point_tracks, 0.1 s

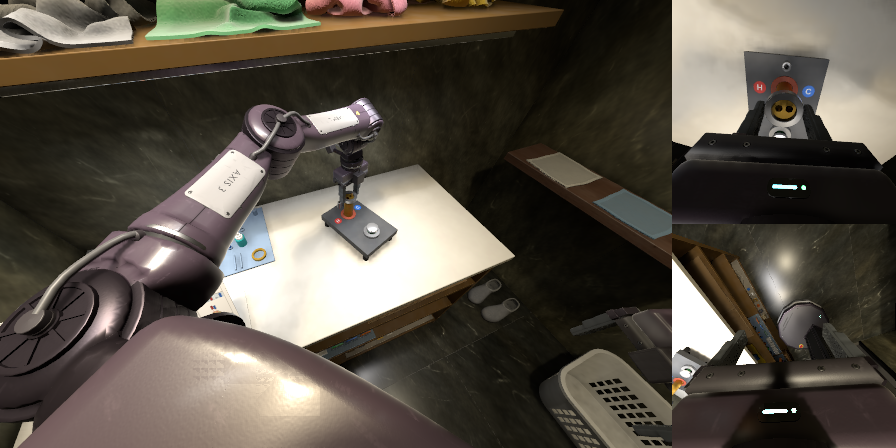R 408 222 330, 0 64 77, 3 77 -64, 110. L 46 -101 781, 0 64 76, 74 -51 43, 55. Base. Camera 691, 0 -64 -77
0: (718.2, 359.5, 0.238)
1: (579.6, 326.7, 0.372)
2: (652.9, 434.0, 0.289)
10: (350.2, 164.9, 0.689)
11: (355.9, 189.2, 0.797)
12: (340.4, 198.9, 0.765)
base: (0.000, 0.000, 0.000)

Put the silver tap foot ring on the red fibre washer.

0: (718.2, 359.7, 0.238)
1: (579.7, 326.9, 0.372)
2: (653.1, 434.3, 0.288)
10: (349.8, 170.9, 0.707)
11: (354.5, 194.4, 0.813)
12: (341.3, 202.9, 0.784)
